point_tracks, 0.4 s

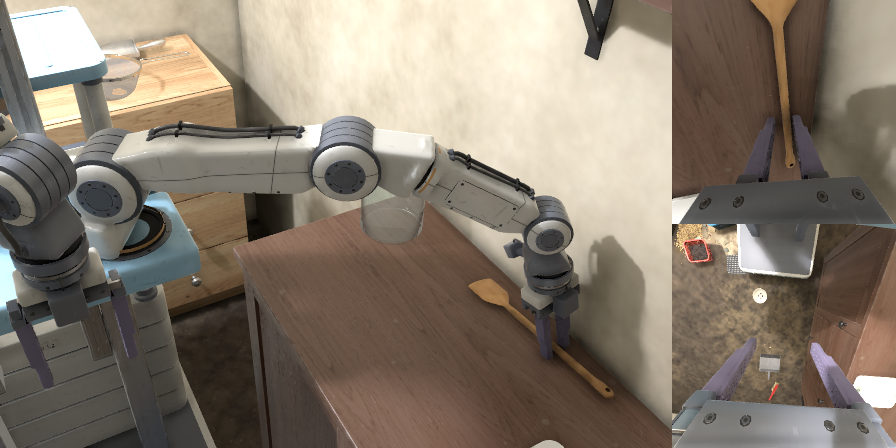R -275 152 737, 0 79 62, 89 -28 37, 80. L 350 194 1062, 24 79 56, 83 -47 30, 25. Camera 825, 0 -79 -62
0: (60.8, 280.8, 0.663)
1: (40.8, 376.3, 0.719)
2: (132.9, 344.0, 0.756)
10: (549.2, 289.2, 0.994)
11: (564.0, 336.9, 1.068)
12: (543.4, 351.6, 1.055)

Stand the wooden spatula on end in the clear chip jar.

0: (60.8, 280.6, 0.663)
1: (40.8, 376.3, 0.719)
2: (132.9, 343.9, 0.756)
10: (549.1, 289.8, 0.995)
11: (558.8, 341.0, 1.066)
12: (548.5, 348.4, 1.059)
